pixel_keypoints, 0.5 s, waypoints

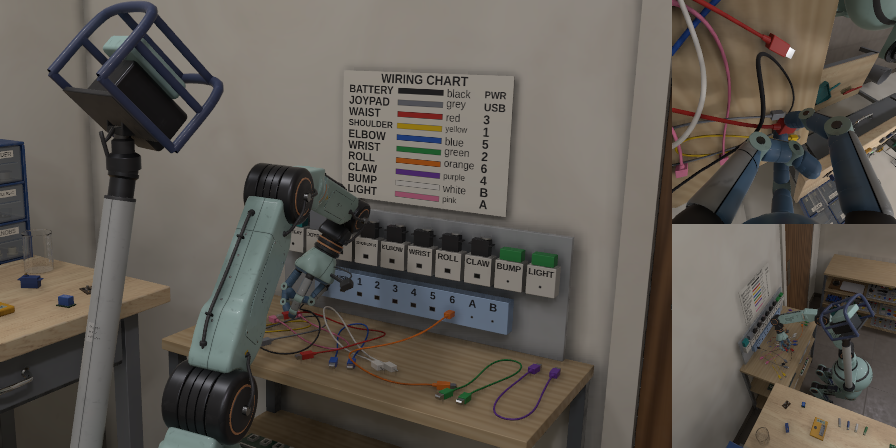R -96 192 1750, -49 87 0, -79 -44 -42, 20, tips 0 28 101, 13 2 142, -13 3 142. Base. Camera 652, 1 -98 -22

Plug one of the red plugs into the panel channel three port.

R488509469466582482455573492i482499490m518498491 B500500500
